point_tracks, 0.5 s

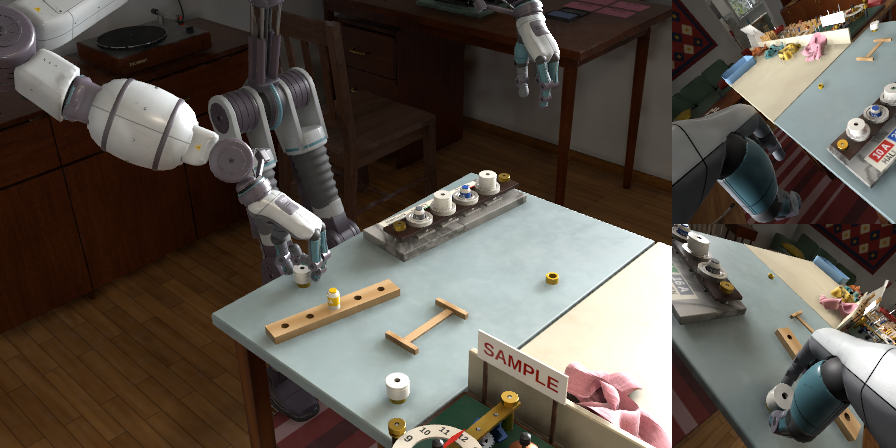R -64 87 1555, 5 86 50, 89 19 -41, 21, tips 21 28 153, 22 86 155, 9 54 93. L 438 -287 1804, 5 86 50, -39 -45 81, 32, tips 21 -21 153, 22 -94 154, 9 -54 92. Base. Camera 1673, -6 -86 -51
0: (296.5, 213.8, 1.494)
1: (292.0, 266.1, 1.563)
2: (310.9, 270.6, 1.546)
3: (0.021, 0.028, 0.153)
4: (0.022, 0.086, 0.155)
5: (0.009, 0.054, 0.093)
10: (536.8, 40.8, 1.743)
11: (525.9, 89.8, 1.825)
12: (539.7, 97.4, 1.783)
13: (0.021, -0.021, 0.153)
14: (0.022, -0.094, 0.154)
15: (0.009, -0.054, 0.092)
base: (0.000, 0.000, 0.000)

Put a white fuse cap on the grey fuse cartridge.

0: (296.5, 213.7, 1.494)
1: (296.4, 267.1, 1.559)
2: (306.4, 269.5, 1.550)
3: (0.022, 0.043, 0.150)
4: (0.024, 0.070, 0.152)
5: (0.009, 0.053, 0.089)
10: (536.8, 40.7, 1.743)
11: (525.9, 89.8, 1.825)
12: (539.7, 97.4, 1.783)
14: (0.022, -0.095, 0.154)
